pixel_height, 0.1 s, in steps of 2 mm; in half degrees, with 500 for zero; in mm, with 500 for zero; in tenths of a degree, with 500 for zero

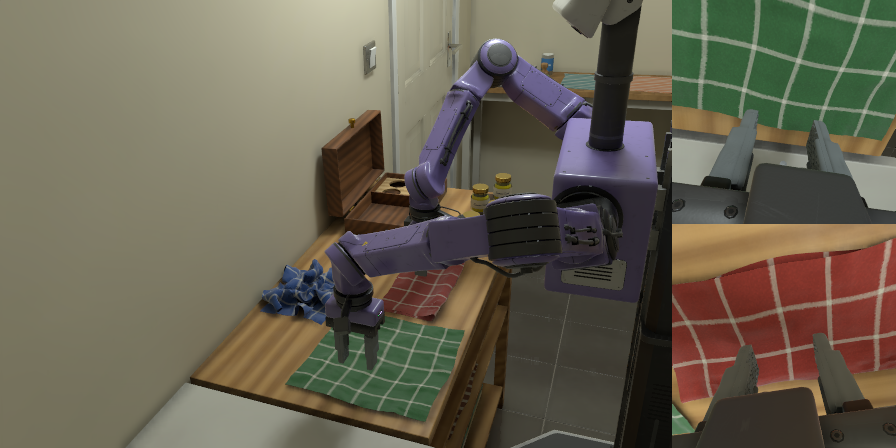R 157 787 1331, 0 100 0, 41 0 91, 51. L -10 760 965, 0 100 0, 91 0 -42, 46. Base. Camera 1642, -3 45 89, 100 7 0

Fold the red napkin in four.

R424272415500500500500 L357356441 B500500500
